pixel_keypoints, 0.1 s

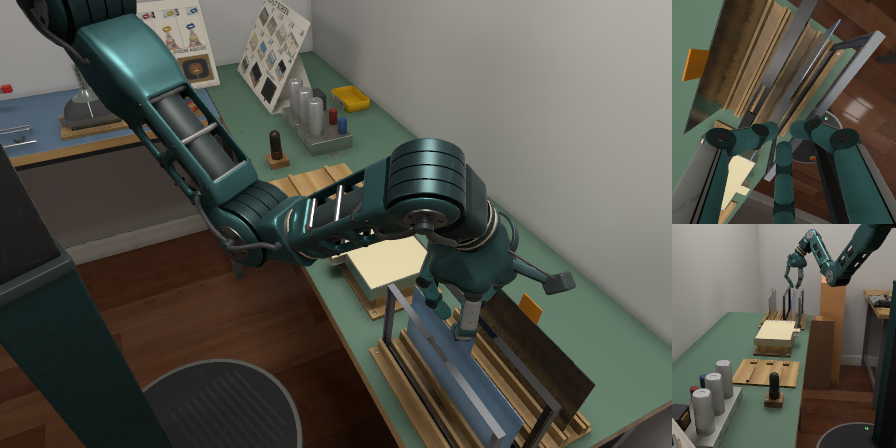R 153 116 563, 4 75 66, -91 31 -29, 15, tips 0 -16 152, 14 8 152, -14 8 152. Base. Camera 643, -1 -77 -64

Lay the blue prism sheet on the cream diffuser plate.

R650538492643633491617650486t500500500i501500500m500500500
